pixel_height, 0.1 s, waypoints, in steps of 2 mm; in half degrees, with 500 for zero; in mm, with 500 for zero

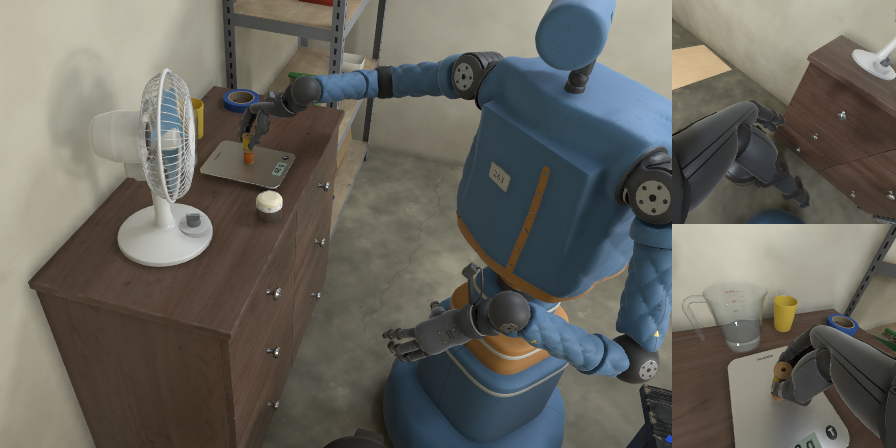R -173 814 1292, -39 88 -28, -56 1 83, 18, tips 17 27 124, 25 61 125, 6 62 124, -13 42 58. L 221 891 764, -24 65 72, 78 -32 54, 96, tips 17 13 122, 29 -106 123, 6 -107 125, -18 -107 121. Camera 1722, 5 64 77, 100 -7 0

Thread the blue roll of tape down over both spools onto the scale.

R247137457500500500548t500475500i503528500m500527501r500498509 L413322416500500500500
